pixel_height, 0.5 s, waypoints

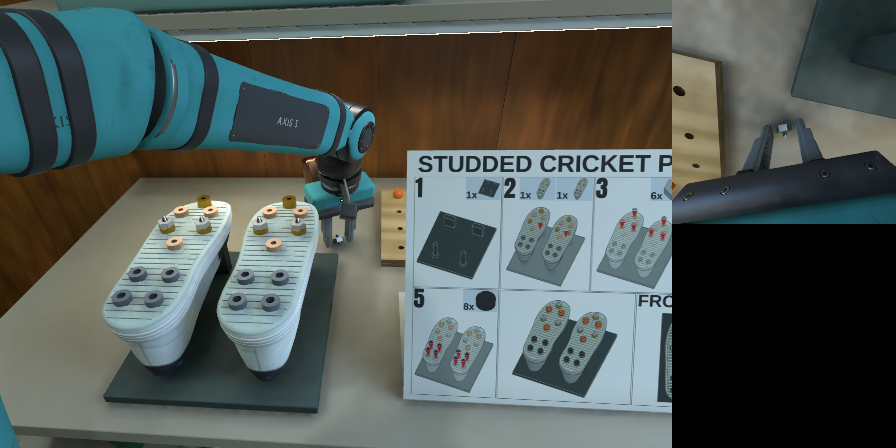R -17 460 651, -6 99 15, -93 0 -37, 31. Base. Camera 478, -3 55 83, 100 5 0

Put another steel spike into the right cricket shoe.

R337235020499501499478 B500500500
